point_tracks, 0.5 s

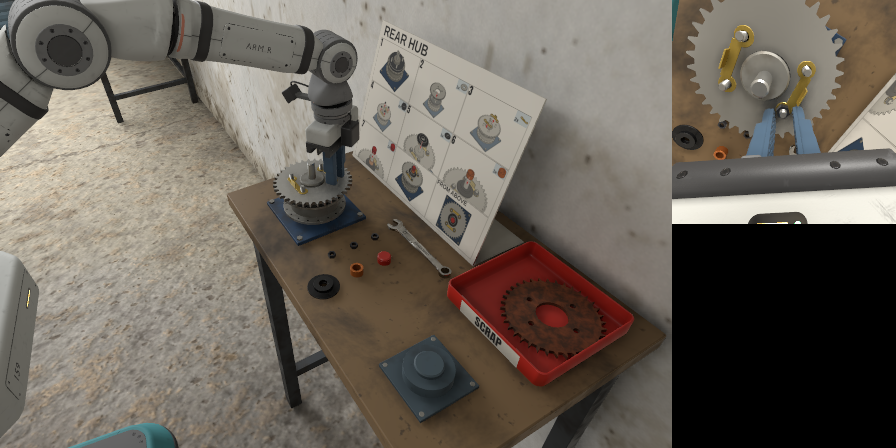R -2 -94 897, 4 76 65, 48 -58 66, 18. Base. Camera 605, -4 -76 -65
0: (331.4, 115.6, 0.819)
1: (329.2, 178.7, 0.884)
2: (339.0, 168.2, 0.909)
base: (0.000, 0.000, 0.000)

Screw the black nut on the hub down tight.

0: (332.1, 116.9, 0.821)
1: (332.6, 177.4, 0.891)
2: (336.7, 171.7, 0.905)
